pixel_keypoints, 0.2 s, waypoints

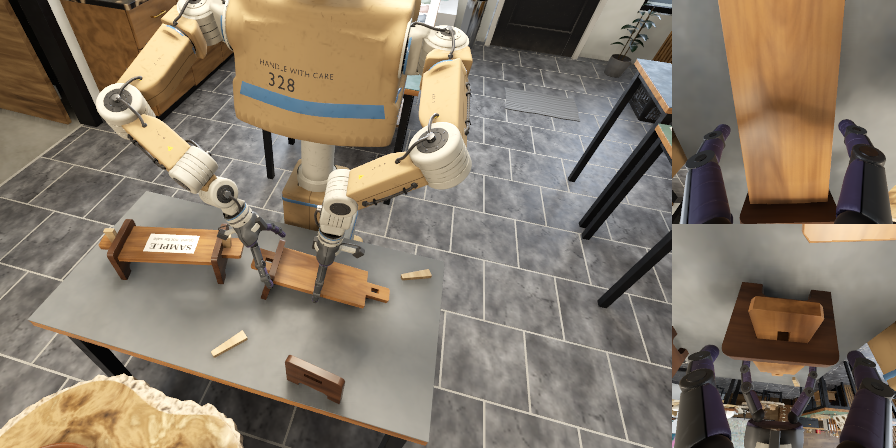R -152 86 964, 44 66 61, 9 -70 70, 126, tips 0 -83 141, 0 82 142. L -40 130 987, -18 66 73, -14 72 -68, 126, tips 0 73 146, 0 -72 147. Base. Camera 872, 5 -68 -73

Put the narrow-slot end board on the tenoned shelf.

R413503500434581503445519497t500500500i500500500 L491530499t500503499i500497499
